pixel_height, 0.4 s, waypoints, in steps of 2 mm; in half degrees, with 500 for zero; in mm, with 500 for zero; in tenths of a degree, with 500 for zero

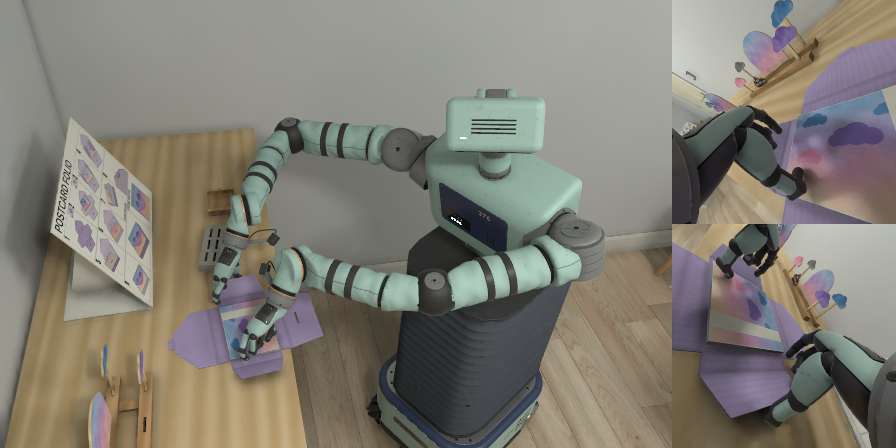R -223 1102 980, -6 99 -12, -44 -13 -89, 40, tips 11 3 96, 13 75 97, 5 37 62. L -139 1094 821, -8 99 -11, 55 14 82, 37, tips 12 -6 96, 13 -74 97, 5 -36 63. Base. Camera 1911, 2 67 75, 100 -3 0

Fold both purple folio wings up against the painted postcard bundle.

R224298403500500500498t502502500i500500500m500500500 L256349407500500500505t503505501i500500500m500500500 B500500500
